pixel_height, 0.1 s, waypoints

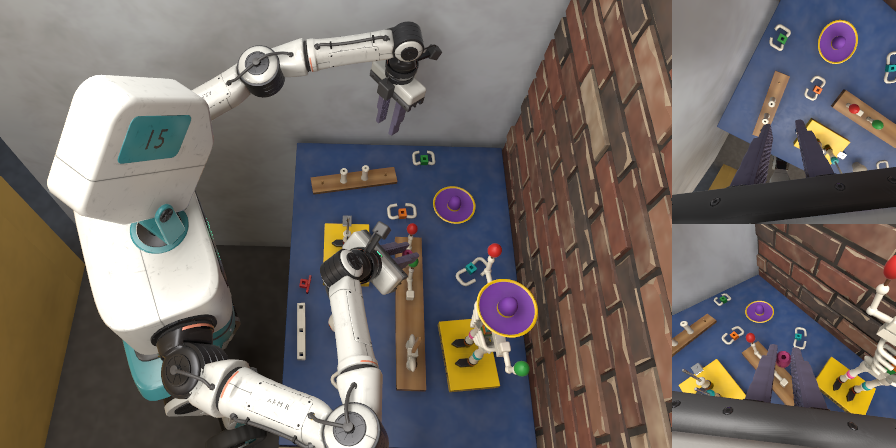R 166 1184 515, 56 70 44, 62 -1 -78, 20. L 136 1177 848, -7 100 -5, 63 0 -78, 34. Base. Camera 1474, 1 90 44, 100 -1 0

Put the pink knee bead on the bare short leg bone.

R392227302500473500480 L387122296500499500500 B500500500
